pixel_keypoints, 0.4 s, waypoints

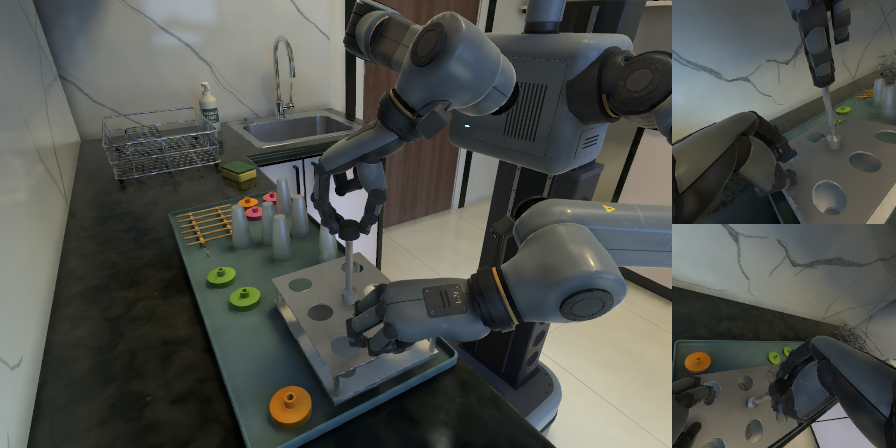R 17 -3 498, 3 88 48, -95 -12 28, 21, tips 16 27 123, 25 64 125, 6 64 124, -14 42 57. L 52 134 474, -36 60 71, 93 18 32, 22, tips 16 -28 124, 25 -66 125, 6 -67 124, -13 -40 67. Base. Camera 428, -2 -88 -48

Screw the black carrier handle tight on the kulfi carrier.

R511360494529500494495493496t500498500i500501500m500501500r500500500 L592596506558666507524662504t499505500i500500500m500500500r500500500 B500500500
